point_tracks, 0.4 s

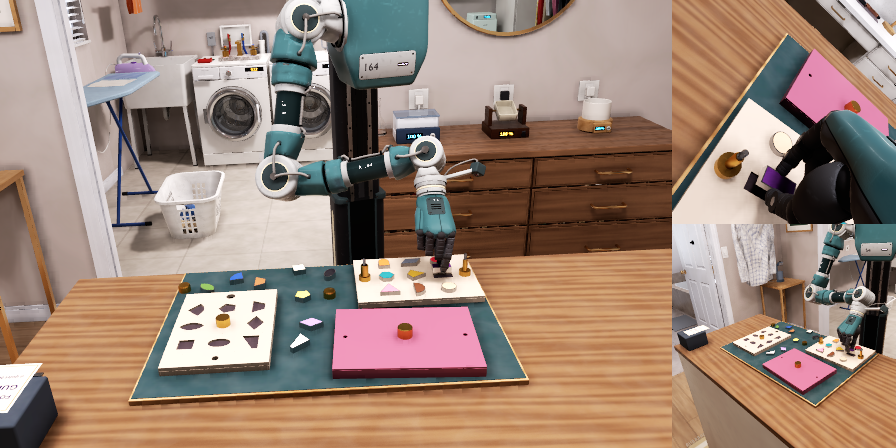R 216 80 1214, 4 92 39, 2 39 -92, 5, tips 15 34 124, 15 62 125, 7 45 63, -10 43 56, -22 42 50. Base. Camera 1495, -4 -92 -39
0: (442.6, 207.4, 1.167)
1: (439.8, 259.4, 1.226)
2: (442.0, 264.9, 1.203)
3: (0.015, 0.034, 0.124)
4: (0.015, 0.062, 0.125)
5: (0.007, 0.045, 0.063)
6: (-0.010, 0.043, 0.056)
7: (-0.022, 0.042, 0.050)
base: (0.000, 0.000, 0.000)

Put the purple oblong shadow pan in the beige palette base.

0: (443.0, 210.4, 1.172)
1: (440.8, 262.5, 1.228)
2: (442.7, 266.9, 1.210)
3: (0.015, 0.043, 0.121)
4: (0.016, 0.055, 0.123)
5: (0.007, 0.044, 0.063)
